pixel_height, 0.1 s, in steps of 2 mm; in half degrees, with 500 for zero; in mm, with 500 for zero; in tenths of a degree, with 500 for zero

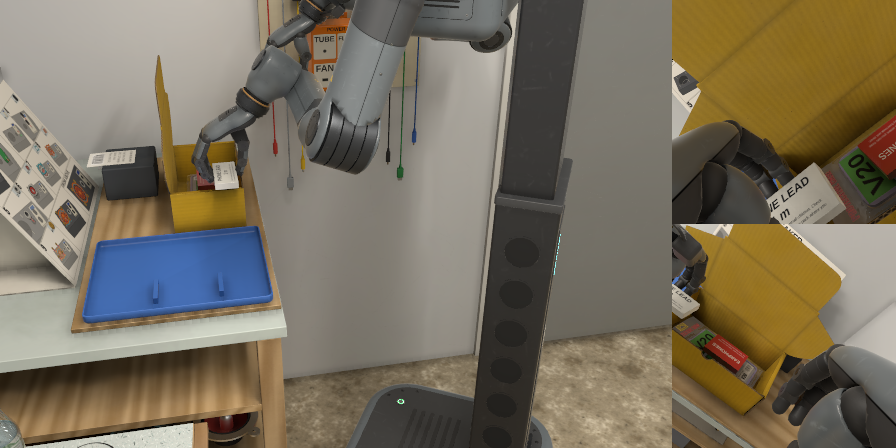R -109 449 1522, 0 100 0, -98 0 -19, 36, tips 16 21 124, 26 73 125, 6 73 124, -15 73 121. L -221 554 1264, 0 100 0, 98 0 18, 39, tips 16 -19 124, 26 -75 125, 6 -75 124, -15 -75 121. Base. Camera 1490, 0 47 88, 100 1 0

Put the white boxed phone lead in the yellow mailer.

R287076521500500500499t500500500i500500500m500500500r500501500 L218159468500500500485t501487498i499508499m500503500r500502500 B500500500
